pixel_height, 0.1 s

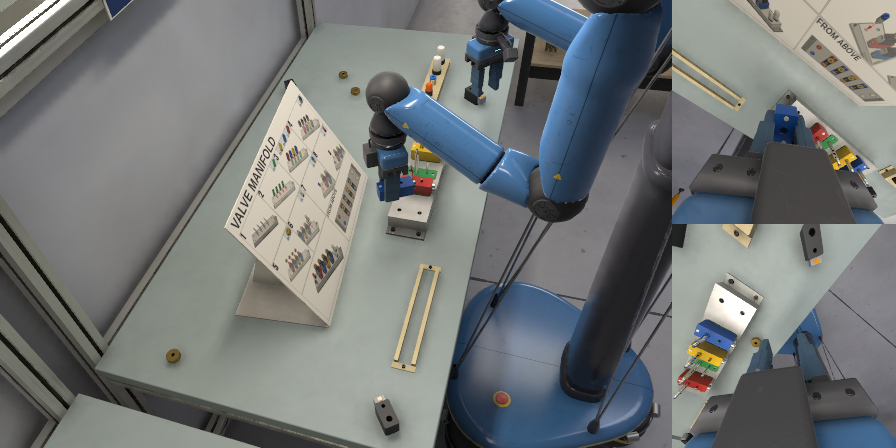R 277 813 1159, 0 100 0, 89 0 46, 38. L 34 811 836, -1 100 -1, -21 1 98, 28. Base. Camera 953, -6 73 68, 100 9 0

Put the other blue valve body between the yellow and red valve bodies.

R484086140500500500500 L398169141501521499472 B500500500
